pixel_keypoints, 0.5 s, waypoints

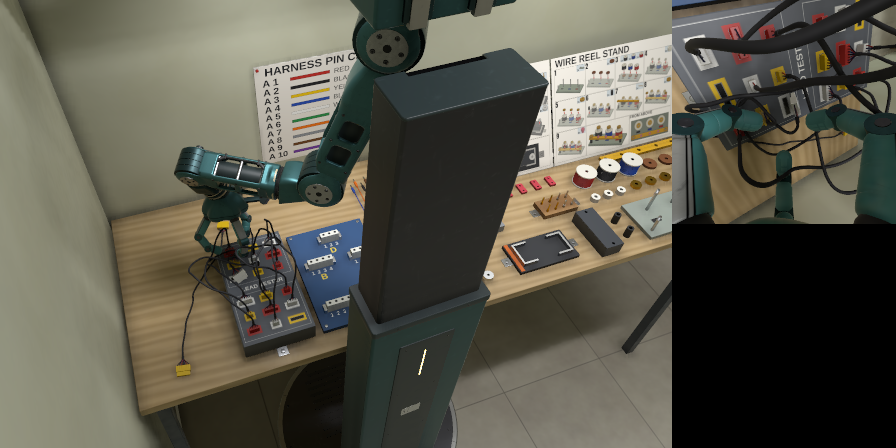R -232 62 1332, 10 90 43, -41 43 -80, 50, tips 0 -33 138, 29 17 138, -29 16 138. Base. Camera 1924, 2 -67 -75

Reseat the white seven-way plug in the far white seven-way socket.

R386479484406532494390562491t500500500i500500500m500500500
